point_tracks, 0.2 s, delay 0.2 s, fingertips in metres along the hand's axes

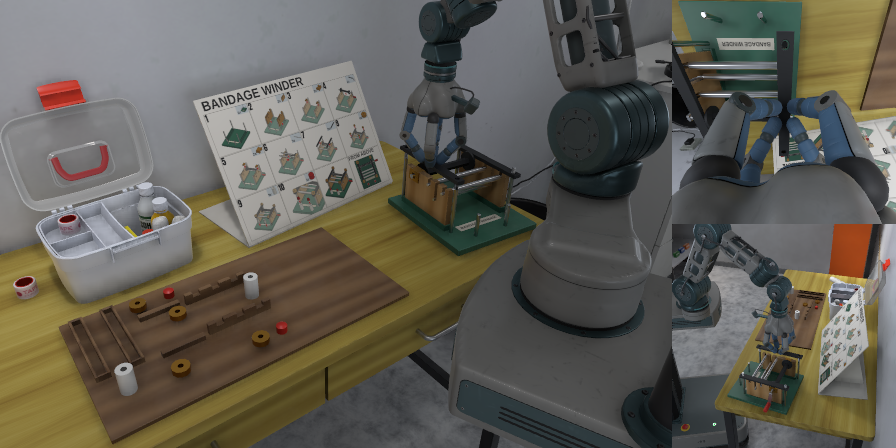R 192 -137 1132, 0 85 52, -97 -14 22, 17, tips 0 -17 156, 19 0 156, 0 19 156, -18 0 156. Base. Camera 624, 0 -85 -52
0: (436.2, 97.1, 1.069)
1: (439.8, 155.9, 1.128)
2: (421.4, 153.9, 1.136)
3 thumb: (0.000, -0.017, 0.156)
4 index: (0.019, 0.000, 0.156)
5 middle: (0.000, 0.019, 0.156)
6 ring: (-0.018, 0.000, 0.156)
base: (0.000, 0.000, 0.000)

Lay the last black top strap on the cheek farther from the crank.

0: (436.7, 98.0, 1.071)
1: (436.2, 156.4, 1.130)
2: (425.4, 155.2, 1.135)
3 thumb: (0.000, -0.009, 0.153)
4 index: (0.004, 0.000, 0.148)
5 middle: (0.000, 0.005, 0.149)
6 ring: (-0.005, 0.000, 0.149)
